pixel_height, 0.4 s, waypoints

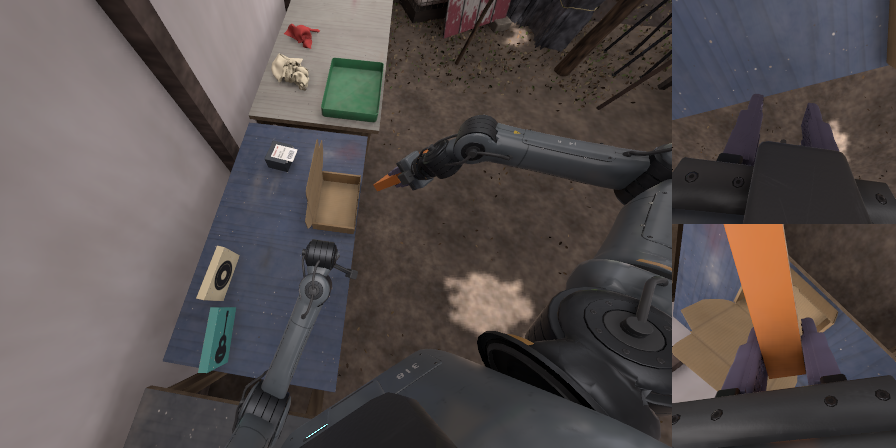R 199 633 392, -26 91 33, 57 42 -71, 34. L -35 751 118, 0 100 0, 58 0 82, 40. Base. Camera 999, 0 94 35, 100 0 0

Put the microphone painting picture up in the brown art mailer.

R396177368501500500466 L324267249500500500500 B553390595
